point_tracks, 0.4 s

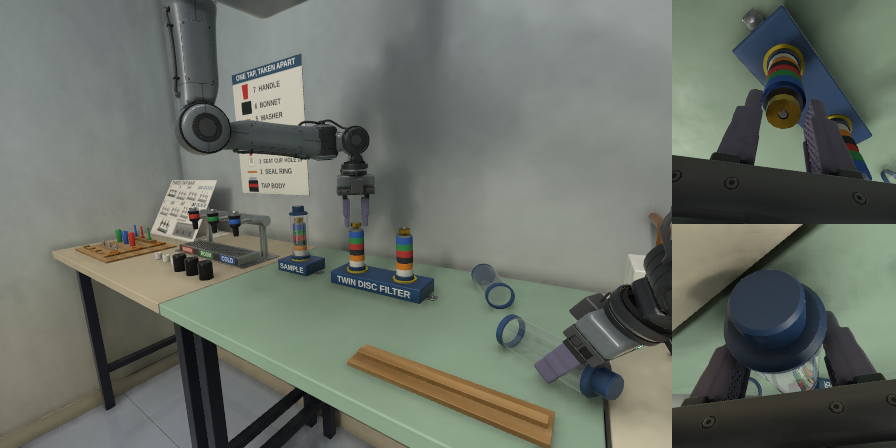R 335 205 476, -18 71 68, -93 11 -36, 60. L 53 -7 863, 4 98 19, 100 -5 6, 37. Base. Camera 1130, -4 -98 -19
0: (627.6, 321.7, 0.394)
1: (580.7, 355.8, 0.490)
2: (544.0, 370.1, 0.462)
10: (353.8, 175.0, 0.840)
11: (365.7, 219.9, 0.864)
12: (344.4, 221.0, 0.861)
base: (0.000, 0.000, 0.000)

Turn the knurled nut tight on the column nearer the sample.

0: (627.4, 321.9, 0.395)
1: (578.4, 356.8, 0.489)
2: (546.2, 369.4, 0.464)
10: (353.5, 175.0, 0.839)
11: (360.6, 218.7, 0.885)
12: (349.1, 222.4, 0.839)
